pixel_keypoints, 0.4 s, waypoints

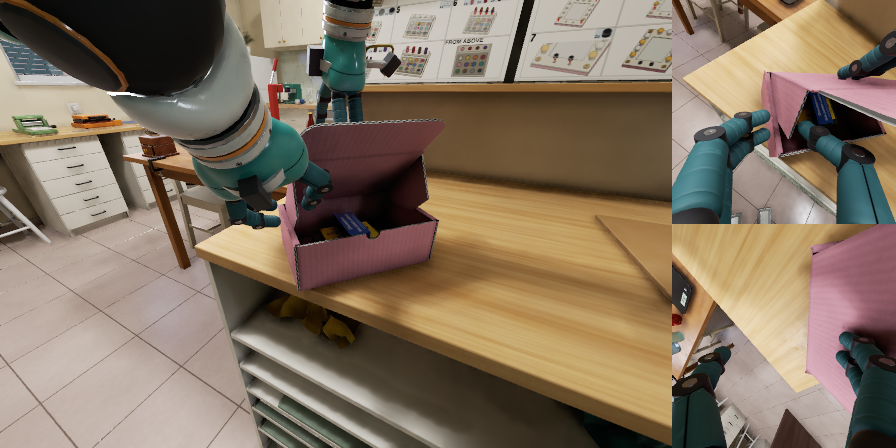R -7 -137 419, -12 65 75, 33 74 -59, 119, tips 0 -69 146, 12 68 146, -12 67 147. L -59 -22 316, 9 28 96, 97 -25 -1, 30, tips 0 24 146, 12 -23 147, -12 -23 147. Base. Head -13 28. Camera 1067, 0 -88 -47

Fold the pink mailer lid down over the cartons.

R505253502483344504511414496t500500500i500500501m500503499 L395358350466450407425466407t500500500m500501500 B500500500 E504501
